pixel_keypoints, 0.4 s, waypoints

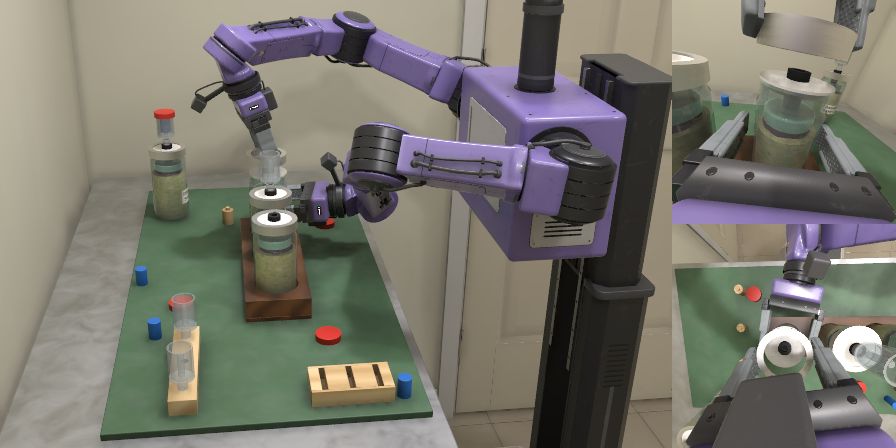R -130 -137 1603, 28 84 47, 30 39 -87, 74. L -134 -38 1646, -99 5 11, 8 -40 91, 94. Base. Camera 735, 1 -92 -40

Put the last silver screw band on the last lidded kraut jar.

R410305500427381498437401503 L491464500435453500426486500 B500500500
